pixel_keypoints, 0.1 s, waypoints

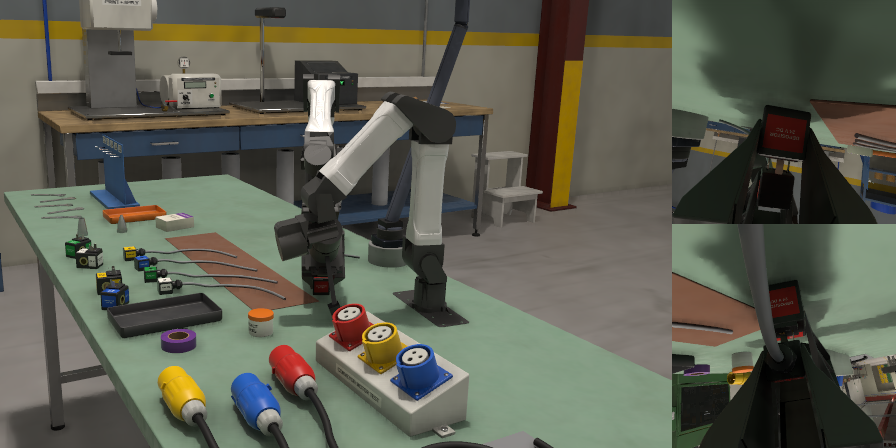R -36 71 1560, 4 86 -51, 100 1 9, 27. L -30 126 1525, -8 39 92, -100 -1 -8, 36. Camera 1381, 2 -97 -25

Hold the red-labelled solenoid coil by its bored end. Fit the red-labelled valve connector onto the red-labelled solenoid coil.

R481479498473550498491550498 L488560500473589500496589499
